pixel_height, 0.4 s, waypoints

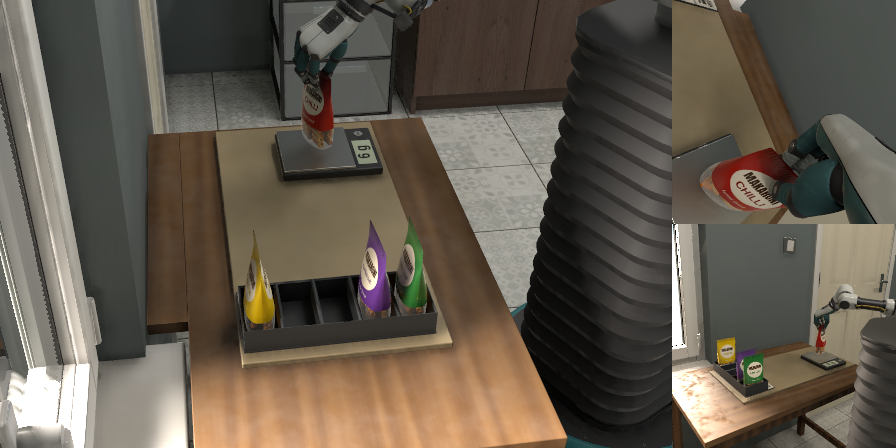R -16 805 1508, -16 97 20, -78 0 -62, 0, tips 15 38 124, 21 54 126, 4 52 124, -12 50 122, -27 49 109. Base. Camera 991, 1 60 80, 100 -2 0

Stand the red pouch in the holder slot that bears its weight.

R298085216501519500500t502515494i499490496m500499499r500499499l499500501 B500500500
